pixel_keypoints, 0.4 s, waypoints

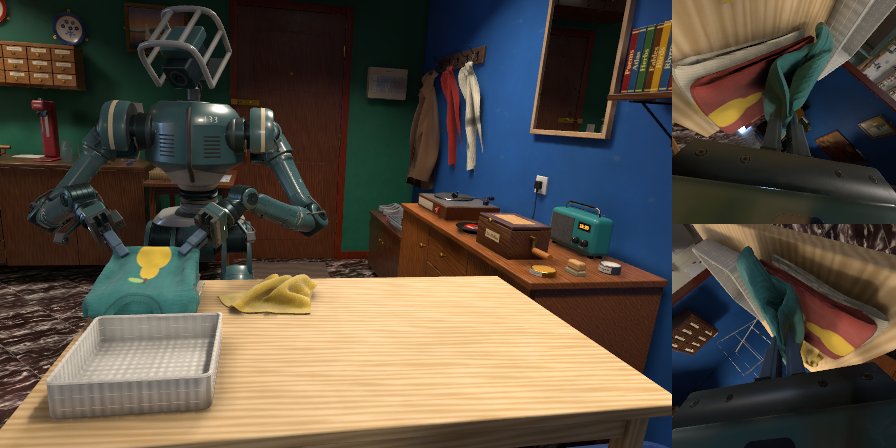R -475 67 985, 69 64 -35, -15 60 79, 7. L -346 65 1009, -53 64 -56, 15 -58 -80, 8. Base. Camera 1229, 5 -97 -23

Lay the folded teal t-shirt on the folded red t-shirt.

R267507534291549534293557527 L385505533350547534352554527 B500500500
